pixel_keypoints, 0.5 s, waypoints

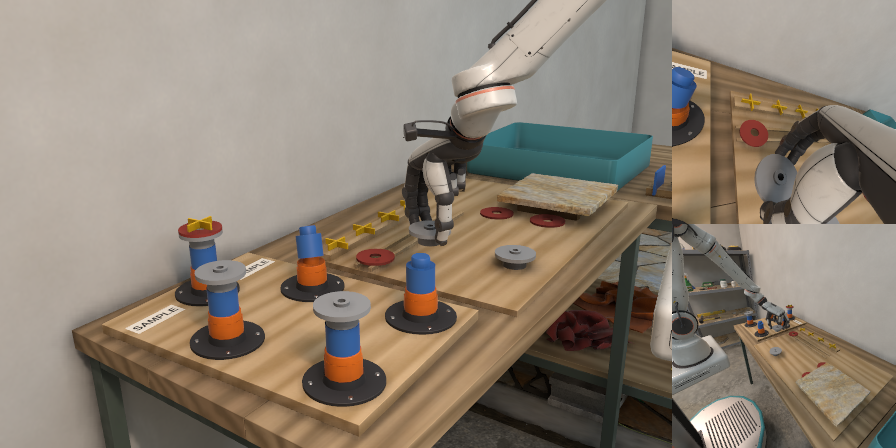R 169 2 1206, 3 94 35, -29 -33 90, 66, tips 22 20 177, 34 106 178, 9 108 178, -14 59 81, -31 59 73. Base. Camera 1355, -4 -94 -34

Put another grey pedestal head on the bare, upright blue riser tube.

R588378403600494411576476401t501508499i500496500m500497500r499502498l500500500 B500500500
